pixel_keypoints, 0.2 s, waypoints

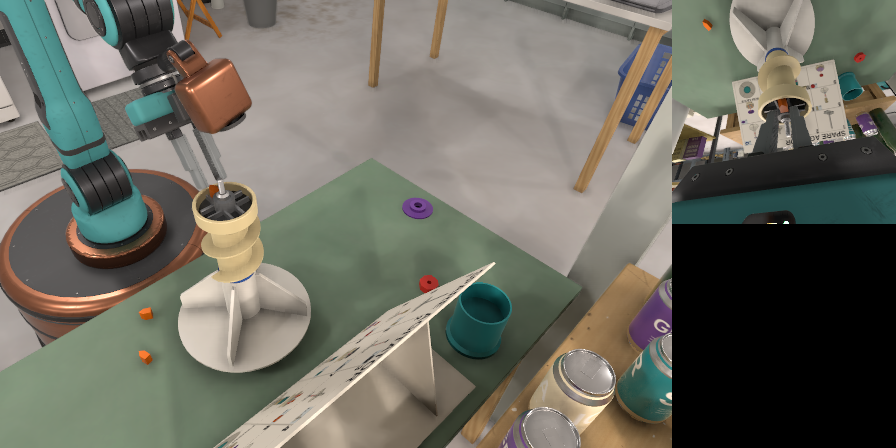R -172 -66 648, 34 88 33, 72 -47 50, 18. Base. Camera 724, 2 -72 -69

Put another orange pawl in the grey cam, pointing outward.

R287292481312434476348410489
